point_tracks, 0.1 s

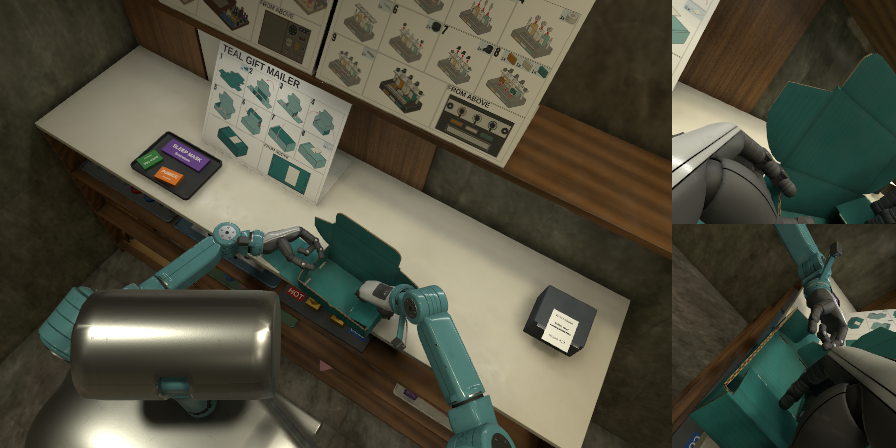R 89 194 1175, 4 43 90, -79 -54 29, 31, tips 15 15 124, 15 79 125, 6 44 74. L -49 87 1223, 76 63 -12, -62 67 -42, 14, tips 18 -24 124, 18 -61 124, 6 -43 73. Base. Camera 1945, 5 -53 -85
0: (374.5, 290.1, 1.066)
1: (381.8, 312.2, 1.167)
2: (364.3, 299.4, 1.182)
3: (0.015, 0.015, 0.124)
4: (0.015, 0.079, 0.125)
5: (0.006, 0.044, 0.074)
10: (278.2, 227.4, 1.237)
11: (310.7, 263.5, 1.216)
12: (319.4, 253.8, 1.230)
13: (0.018, -0.024, 0.124)
14: (0.018, -0.061, 0.124)
15: (0.006, -0.043, 0.073)
base: (0.000, 0.000, 0.000)

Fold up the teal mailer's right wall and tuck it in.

0: (375.4, 290.7, 1.068)
1: (382.3, 312.6, 1.169)
2: (365.4, 300.3, 1.183)
3: (0.015, 0.018, 0.124)
4: (0.016, 0.079, 0.126)
5: (0.006, 0.043, 0.074)
10: (278.5, 229.2, 1.245)
11: (309.9, 266.0, 1.222)
12: (320.1, 254.9, 1.240)
13: (0.015, -0.022, 0.124)
14: (0.015, -0.070, 0.125)
15: (0.006, -0.044, 0.073)
